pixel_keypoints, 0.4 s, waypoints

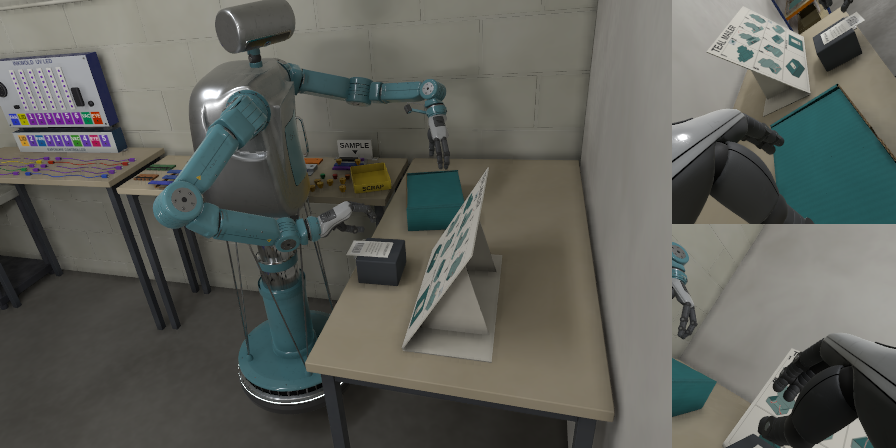R 78 -3 1395, 79 27 56, 55 -71 -43, 29, tips 15 25 124, 21 69 126, 4 69 125. L 328 -211 1685, 7 88 47, -13 -46 88, 96, tips 15 12 123, 21 -106 124, 4 -106 125. Base. Camera 811, -12 -87 -47

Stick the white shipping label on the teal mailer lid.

R493476501522507502534485499t500500500i500500500m500500500 L600348501594393500605411500t500500500m500500500 B486549405
